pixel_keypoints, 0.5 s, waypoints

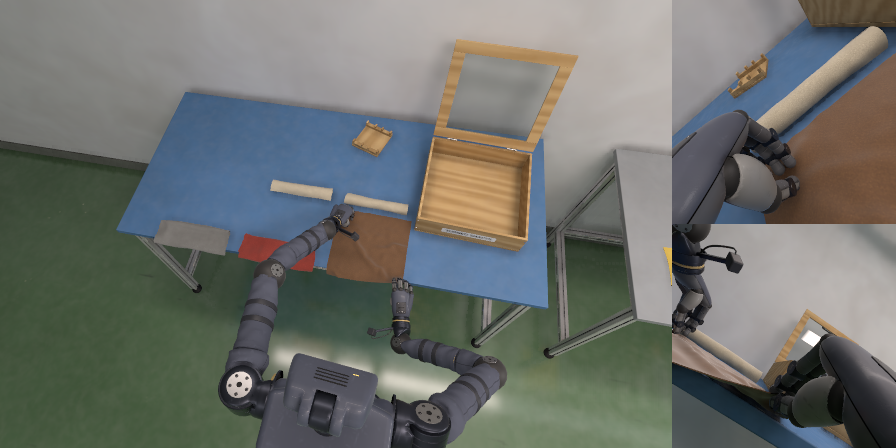R 220 214 1535, 7 -54 84, 0 -84 -54, 0, tips 16 41 125, 22 51 126, 4 48 126, -13 47 122, -27 48 109. L 52 -14 1674, 18 27 94, -37 91 -19, 8, tips 15 -35 124, 21 -58 125, 4 -58 125, -13 -59 122, -27 -61 109. Base. Camera 2341, -4 -47 -88

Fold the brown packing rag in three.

R560617502558586502559580502t502519493i499488495m500495497r500501500l500501500 L508478504511498503514485504t499503501i500500500m500500500r500500500l500500500 B500500500
